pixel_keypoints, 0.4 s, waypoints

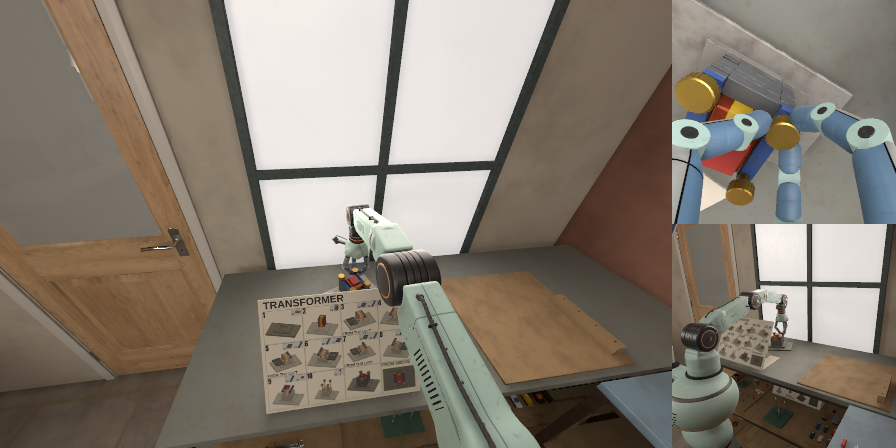R 77 183 892, 0 85 53, 86 -27 43, 19, tips 0 -19 145, 17 4 146, -11 12 145. Base. Camera 734, 0 -85 -53

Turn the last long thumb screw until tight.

R520531500513571497523563503t500498500i502501500m498501500 B500500500
